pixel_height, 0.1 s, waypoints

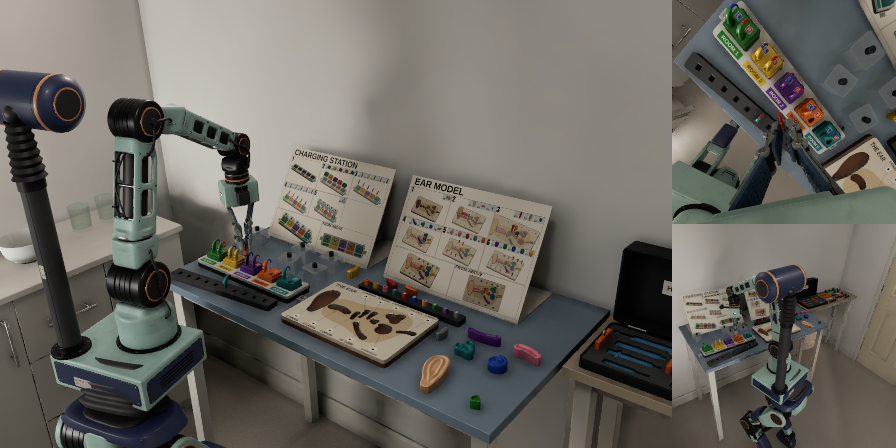R -295 796 1737, 0 100 0, 92 0 40, 8. Base. Camera 935, -2 40 92, 100 5 0

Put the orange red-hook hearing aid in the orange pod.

R258242136500579500492 B500500500
